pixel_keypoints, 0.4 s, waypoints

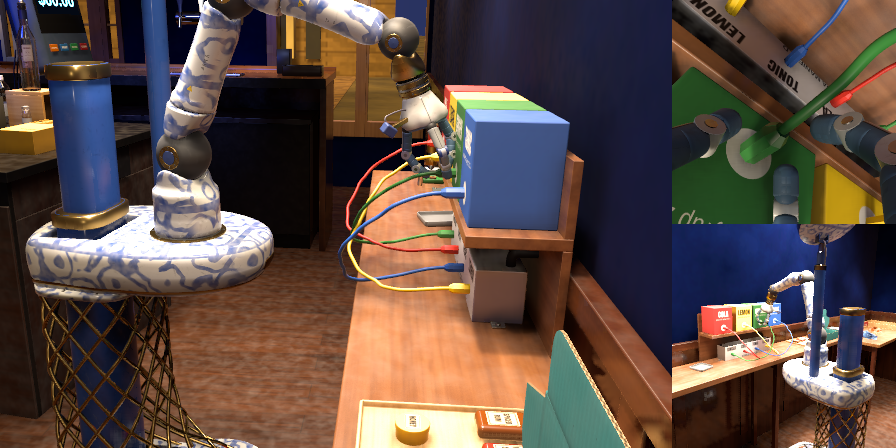R 198 -108 1235, 35 88 32, -14 -29 95, 44, tips 0 -40 146, 25 14 147, -17 12 145. Base. Camera 503, 1 -96 -29

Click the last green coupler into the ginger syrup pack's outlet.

R579316500604411497593400503t500507500i500500499m484507503 B500500500
